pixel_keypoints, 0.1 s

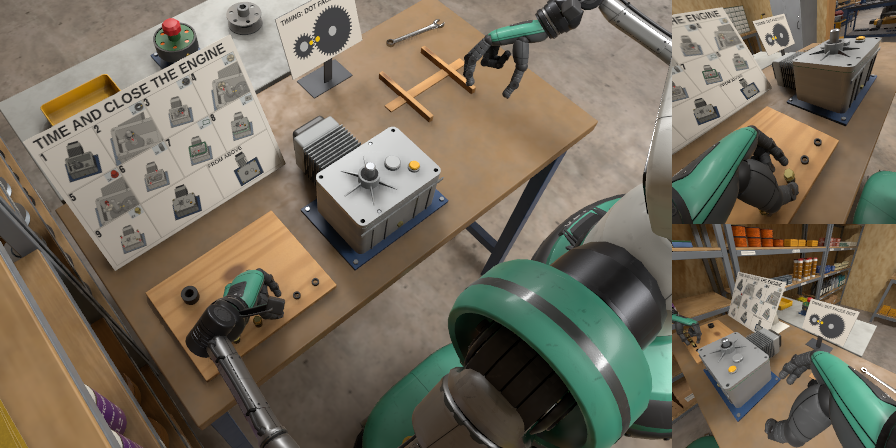R 292 -266 1101, -25 86 44, -90 -38 23, 57, tips 15 11 124, 24 82 125, 6 83 126, -10 40 66, -22 39 59. L -110 146 1075, 42 40 81, 14 85 -50, 14, tips 15 -26 125, 15 -67 126, 7 -44 74, -10 -40 66, -21 -39 59. Base. Camera 1926, 0 -50 -87

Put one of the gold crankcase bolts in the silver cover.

R675196500671302499631281501t500500500i500500500m500500500r500500499l501500499 L406583500441627501440601501t500500500i500500500m500500500r500500500l501500500 B500500500
